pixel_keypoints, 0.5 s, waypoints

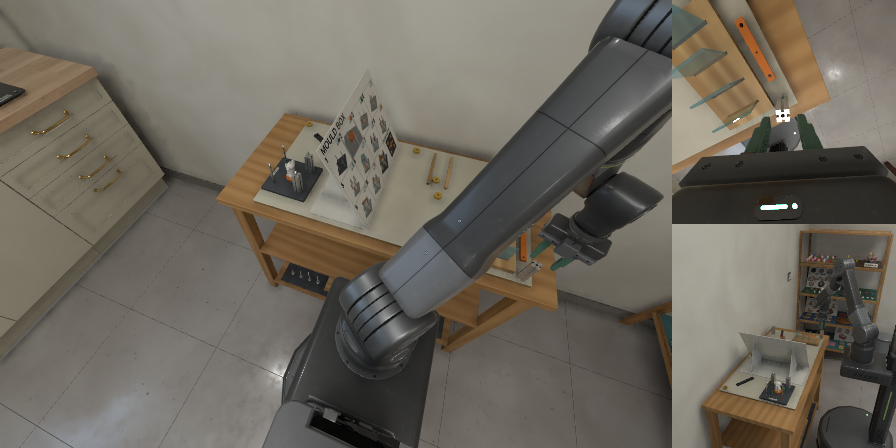R 511 86 681, 0 57 82, 72 57 -39, 38. Base. Camera 728, 0 -57 -82

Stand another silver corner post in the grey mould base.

R727527559686553548705572555 B500500500
